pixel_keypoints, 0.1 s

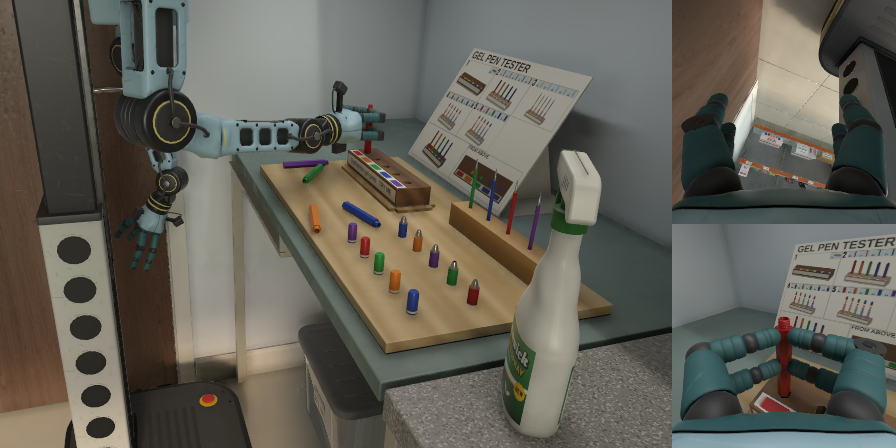R 79 -225 1234, 66 -27 70, 75 29 -60, 5, tips 19 -10 108, 19 11 108, -19 10 108, -19 -11 108. L -530 68 1494, -54 80 25, 54 57 -62, 112, tips 19 66 131, 19 -66 131, -19 -66 131, -19 66 131. Base. Camera 1323, 5 -92 -40

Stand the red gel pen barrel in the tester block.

R499359502532345500539347503t500507495i500489491m500489491r500511491 L318482500305560500289515500r500500500 B500500500
